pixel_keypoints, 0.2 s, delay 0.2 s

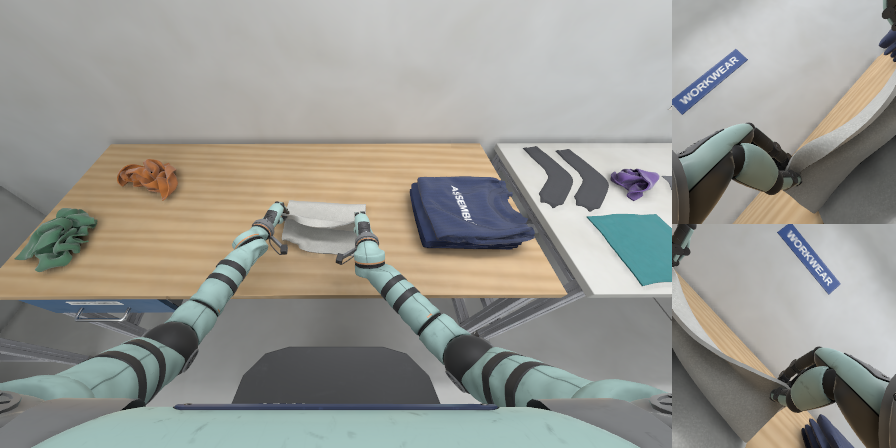R 72 -5 795, 0 -3 100, -1 -100 -3, 0, tips 14 37 104, 18 50 104, 2 45 107. L -169 -36 823, 16 -2 99, -19 98 5, 2, tips 13 -28 105, 19 -42 105, 3 -44 107. Base. Head 0 53. Camera 1528, 0 -60 -80

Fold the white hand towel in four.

R524522513520522511520508509t500511495i499496499m501492496 L433502513448501511449496511t501481493i498511495m501508496 B500500500
